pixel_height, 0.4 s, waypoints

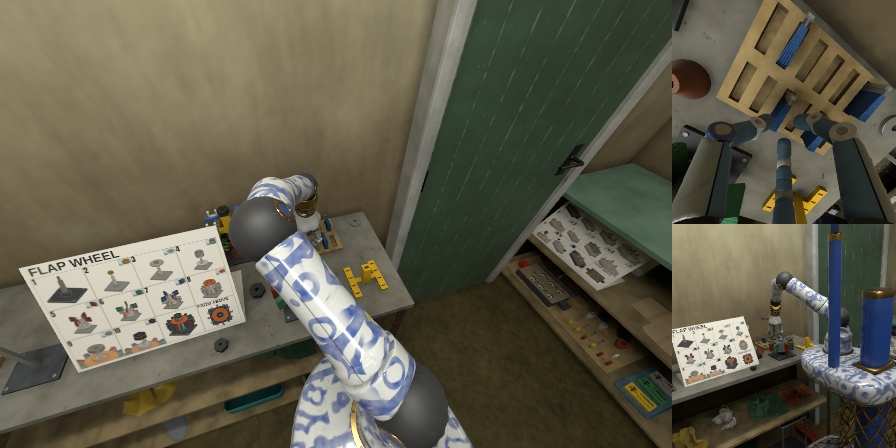R -98 668 586, -5 99 14, 93 -1 36, 27, tips 0 -22 147, 18 11 147, -19 11 147. Base. Camera 748, 0 72 70, 100 0 0

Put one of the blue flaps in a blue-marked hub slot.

R307241057500500500499t500502500i499499500m501499500
